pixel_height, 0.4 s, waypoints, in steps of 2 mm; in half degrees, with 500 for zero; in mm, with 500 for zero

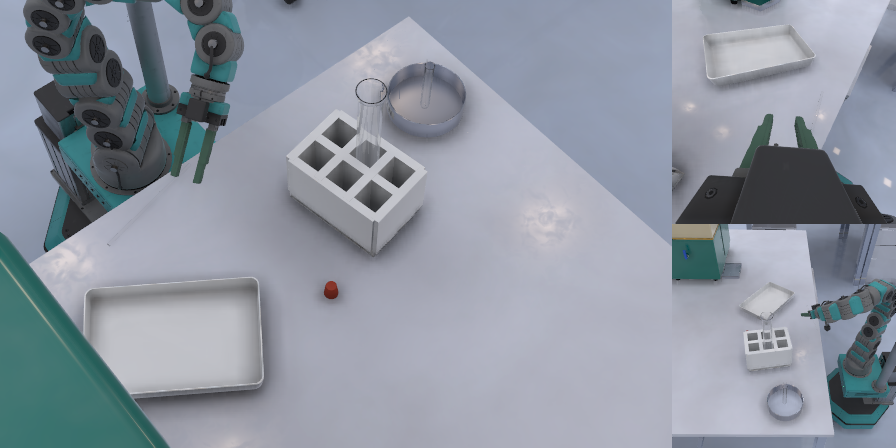R -253 1539 1007, -26 63 -73, -94 1 35, 32. Camera 2391, 1 86 51, 100 -1 0

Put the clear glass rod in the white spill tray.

R147193401518533491497
